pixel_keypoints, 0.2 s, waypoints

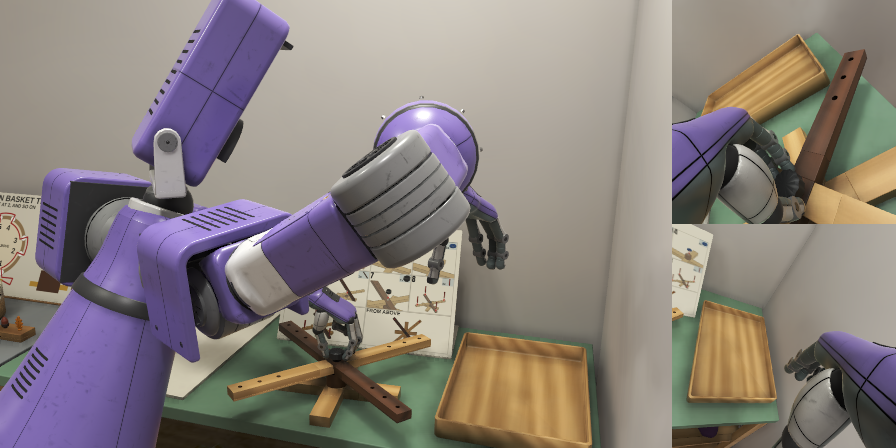R 181 63 985, 0 97 26, 76 -17 63, 96, tips 15 -12 123, 21 106 124, 4 106 125, -13 107 122. L 2 260 1368, 1 96 27, -99 -3 15, 22, tips 17 -27 124, 23 -66 125, 5 -63 125, -10 -44 55. Base. Camera 699, 0 -97 -26

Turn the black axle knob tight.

R626443501596576501647551501 L499611502494692501506694501t496472490i499513496m501510496r500501500 B500500500
